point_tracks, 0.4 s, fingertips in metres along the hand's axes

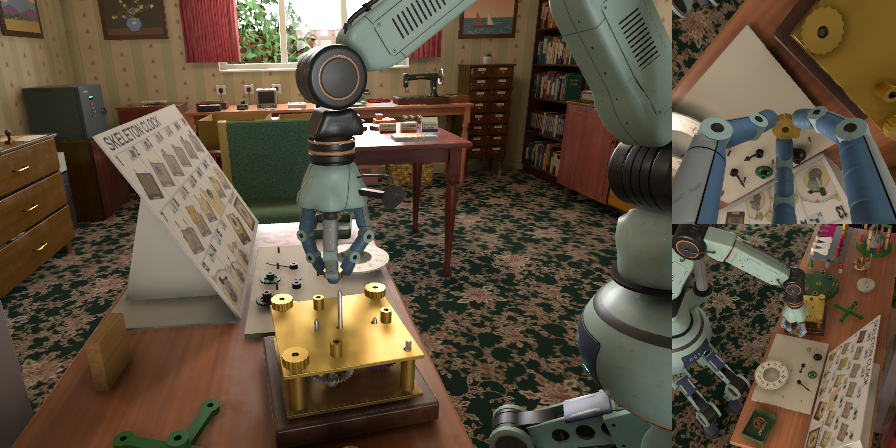R -2 61 652, 2 95 33, -91 16 -39, 19, tips 0 -16 146, 15 9 146, -17 10 146. Base. Camera 360, -2 -94 -33
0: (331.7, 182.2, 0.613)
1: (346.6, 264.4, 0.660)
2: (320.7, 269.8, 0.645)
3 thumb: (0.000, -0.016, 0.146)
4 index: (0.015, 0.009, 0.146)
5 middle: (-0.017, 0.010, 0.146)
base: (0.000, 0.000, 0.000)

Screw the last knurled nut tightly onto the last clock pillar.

0: (338.7, 143.9, 0.572)
1: (343.0, 233.9, 0.622)
2: (338.5, 240.2, 0.601)
3 thumb: (0.000, -0.004, 0.140)
4 index: (0.001, 0.000, 0.138)
5 middle: (-0.002, 0.001, 0.138)
